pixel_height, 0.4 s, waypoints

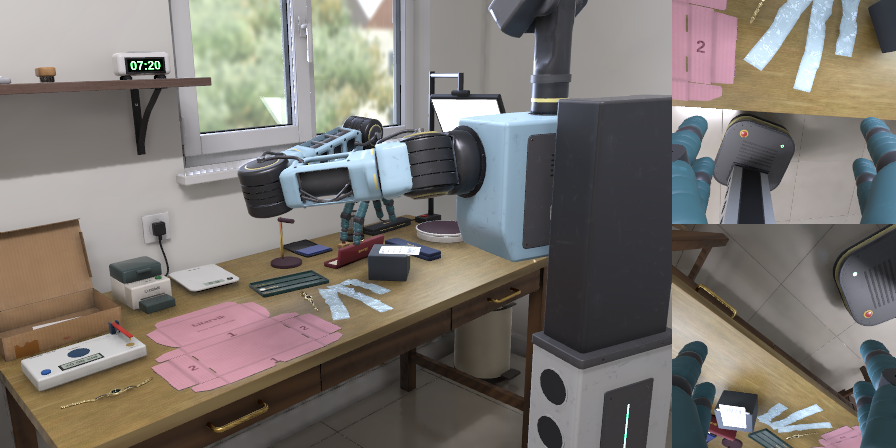R 528 335 1468, -20 97 10, -10 8 -99, 112, tips 19 -66 131, 19 66 131, -19 66 131, -19 -66 131. L 64 342 1329, 5 98 22, 66 -20 72, 112, tips 19 66 131, 19 -66 131, -19 -66 131, -19 66 131. Base. Camera 584, -1 25 97, 100 3 0

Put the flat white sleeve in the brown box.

R549202249500500499500t500500500i500500500m500500500r500500500 L366226240500500499500 B555576446
